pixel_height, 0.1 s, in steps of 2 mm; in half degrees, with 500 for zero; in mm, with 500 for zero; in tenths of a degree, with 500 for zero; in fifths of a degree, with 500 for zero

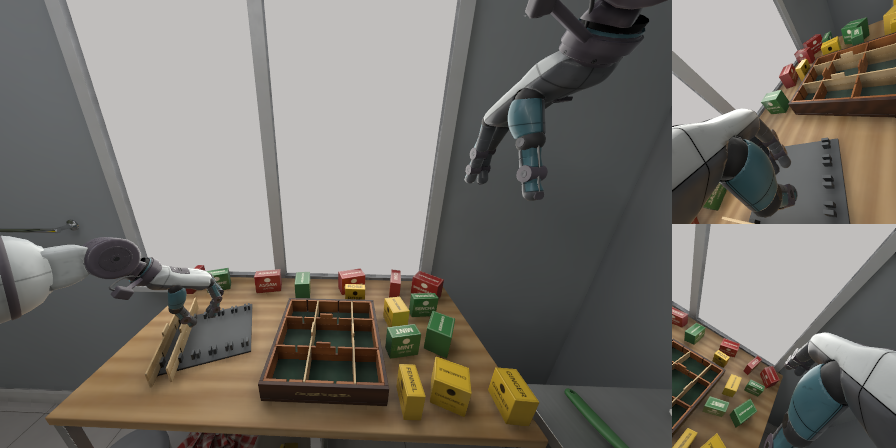R 270 57 374, 0 100 0, 4 0 100, 119, tips 21 -14 152, 30 130 154, 6 130 155. L -361 433 484, 2 100 4, -69 5 -72, 26, tips 21 -34 153, 30 -81 154, 6 -81 154. Base. Head 2 20. Camera 1444, 0 34 94, 100 0 0

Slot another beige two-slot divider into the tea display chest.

R498180693500500500500t500500500 L190315503500527499500t500501500i500501500m500501500 B500500500
